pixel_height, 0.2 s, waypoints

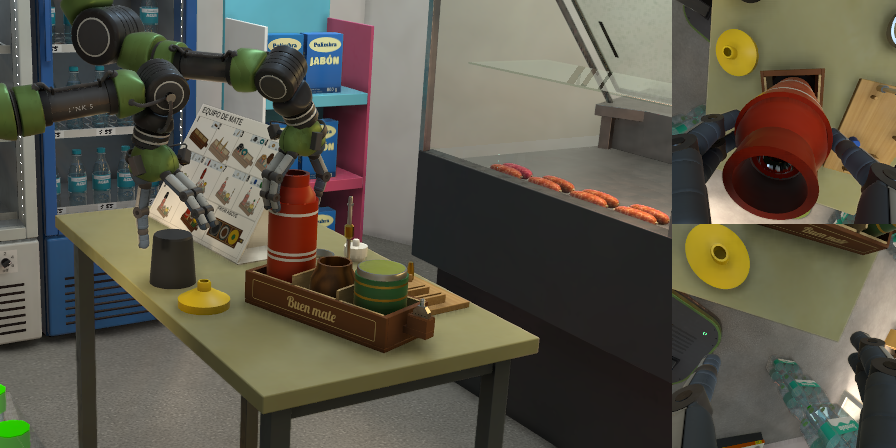R -243 491 1620, 35 91 -22, 78 -41 -47, 126, tips 0 -75 146, 12 74 147, -12 74 147. L -53 474 1771, -10 99 -8, 74 13 67, 81, tips 0 49 145, 12 -48 147, -12 -49 146. Base. Camera 666, 1 28 96, 100 -5 0

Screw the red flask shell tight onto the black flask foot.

R173229176500500500500i500500500m500500500 L293201192499566499485t500469496i500523498m500525498 B500500500
